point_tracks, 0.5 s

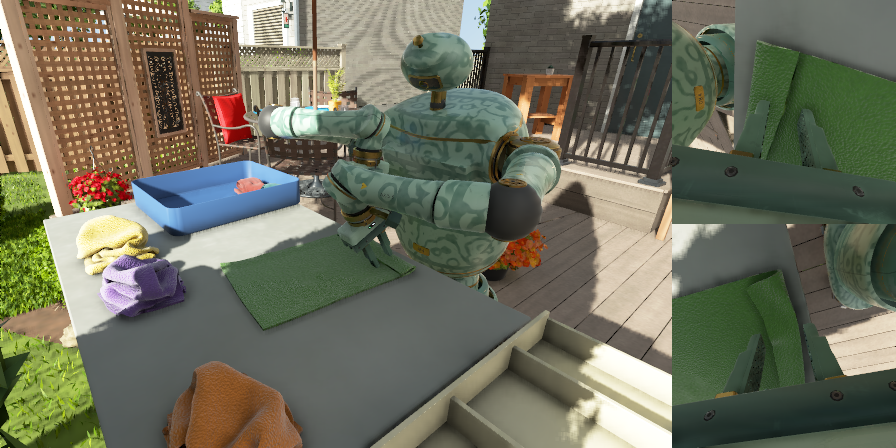R 65 -36 973, -7 93 36, 83 -15 54, 40. L 99 71 860, 38 71 59, -74 62 -27, 30. Base. Camera 1232, 1 -92 -39
0: (365.7, 161.6, 0.930)
1: (351.3, 210.4, 0.957)
2: (370.3, 207.2, 0.990)
10: (361.3, 215.7, 0.789)
11: (371.8, 262.3, 0.853)
12: (387.8, 247.8, 0.866)
base: (0.000, 0.000, 0.000)

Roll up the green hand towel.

0: (365.7, 161.5, 0.930)
1: (351.4, 210.3, 0.957)
2: (370.4, 207.2, 0.990)
10: (371.1, 199.4, 0.790)
11: (370.3, 252.7, 0.840)
12: (389.7, 240.7, 0.862)
